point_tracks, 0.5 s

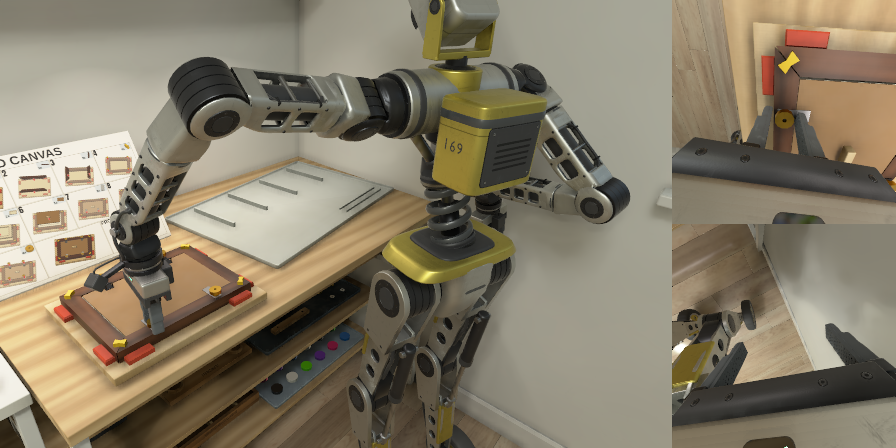R 434 59 1336, 14 83 54, 77 -43 46, 110. L -343 183 872, -4 89 46, -64 -38 67, 33. Base. Camera 637, 4 -89 -46
0: (487.0, 208.1, 1.271)
1: (471.2, 253.9, 1.306)
2: (499.4, 233.5, 1.366)
10: (142.5, 266.4, 0.816)
11: (147.5, 313.0, 0.889)
12: (157.9, 327.6, 0.854)
base: (0.000, 0.000, 0.000)

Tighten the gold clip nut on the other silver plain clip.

10: (139.0, 242.7, 0.808)
11: (143.3, 292.0, 0.880)
12: (155.6, 305.1, 0.847)
